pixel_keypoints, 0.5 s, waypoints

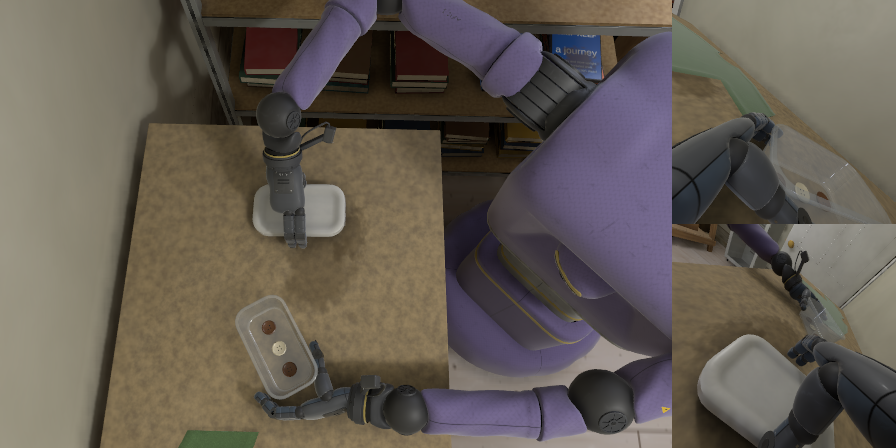R -67 -26 983, 6 31 95, -3 95 -31, 83, tips 17 -24 96, 26 106 98, 7 106 98. L -80 246 883, -65 -59 47, 71 -69 12, 83, tips 17 19 100, 26 -99 102, 7 -99 102. Camera 1786, 0 -31 -95

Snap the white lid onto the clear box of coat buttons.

R454442502t500505503i500494503m500496502 L496799501472683501428749502t500489505i500512505m500512504
